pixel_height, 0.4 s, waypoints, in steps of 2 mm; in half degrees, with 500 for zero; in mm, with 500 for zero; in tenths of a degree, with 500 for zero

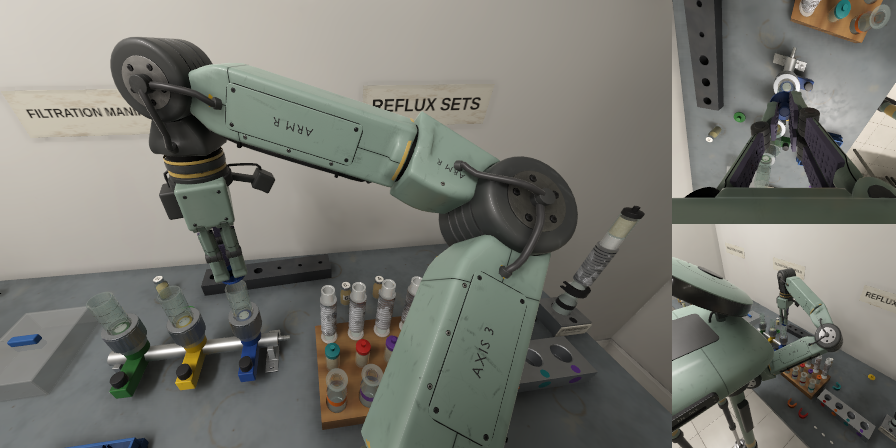R -163 268 293, 0 100 1, 38 1 -92, 12. Base. Camera 1354, 0 55 83, 100 0 0

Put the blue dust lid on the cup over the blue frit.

R227265543499500500496 B500500500
